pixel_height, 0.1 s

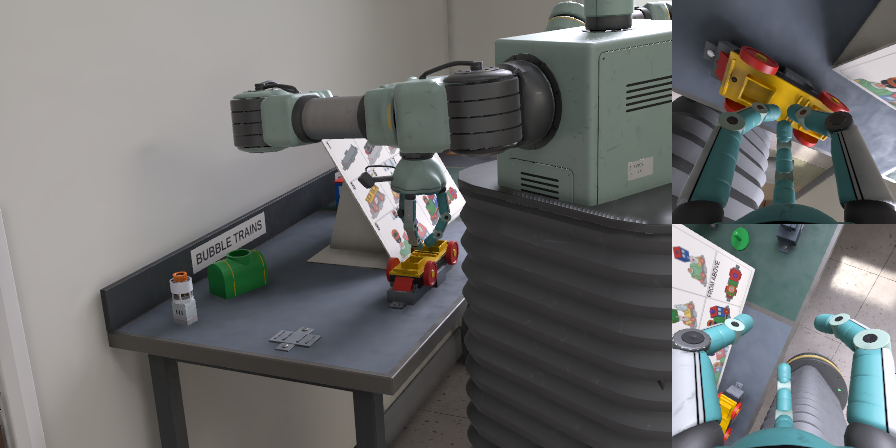R 372 367 1747, -18 89 43, 77 40 -50, 74, tips 0 -45 147, 39 22 147, -39 22 146. L 113 486 1468, 0 100 0, -54 0 84, 10, tips 0 13 146, 11 -7 146, -11 -6 146. Base. Camera 566, -2 29 96, 100 7 0

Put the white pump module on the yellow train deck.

R534131199500500500501t500500500i500500500m500500500 L419237084500500500502t500502500i502499500m498499500 B500500500
